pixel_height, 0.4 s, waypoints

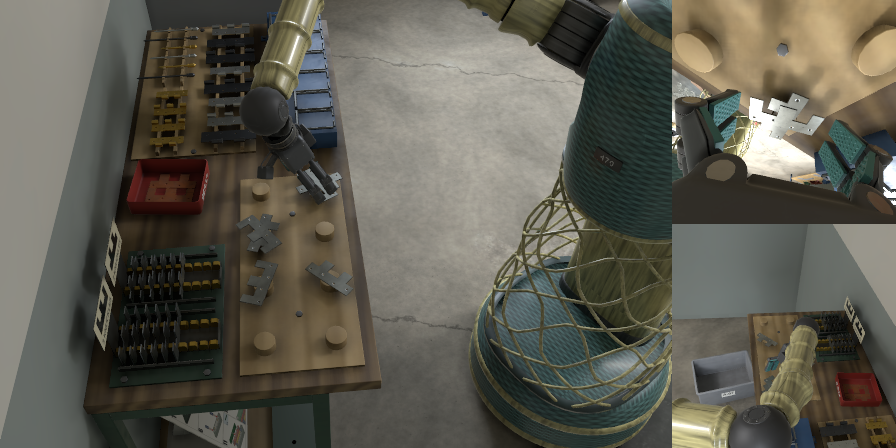R -61 982 1016, 33 92 20, -54 1 84, 106. Camera 1038, -1 74 67, 100 1 0

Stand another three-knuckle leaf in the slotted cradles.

R310187026502499498500
